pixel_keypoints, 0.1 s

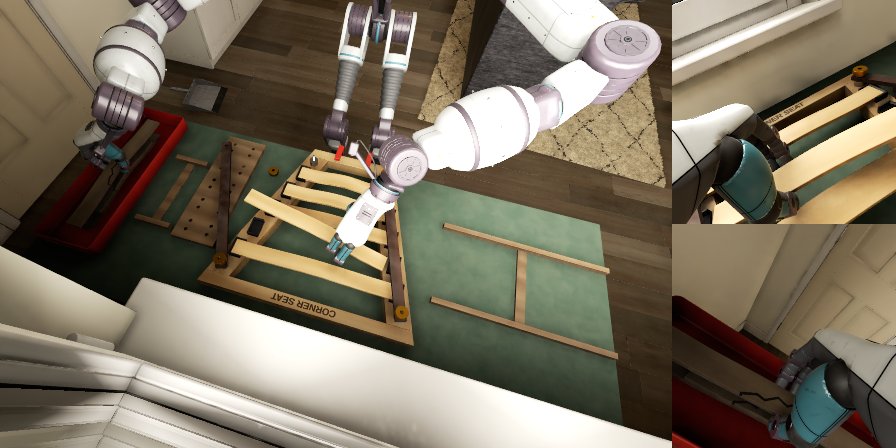R -609 -162 898, -9 48 87, -96 -27 5, 32, tips 22 32 153, 34 85 155, 9 85 154. L 14 40 795, -23 39 89, 41 -79 45, 32, tips 21 -31 153, 33 -83 155, 9 -84 154. Base. Camera 789, 3 -48 -88

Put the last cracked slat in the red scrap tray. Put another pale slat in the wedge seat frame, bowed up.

R258370514288417513276413512t502513497i499493498m499494498 L521494498509513494503532502t503475493i498514496m499510496 B500500500
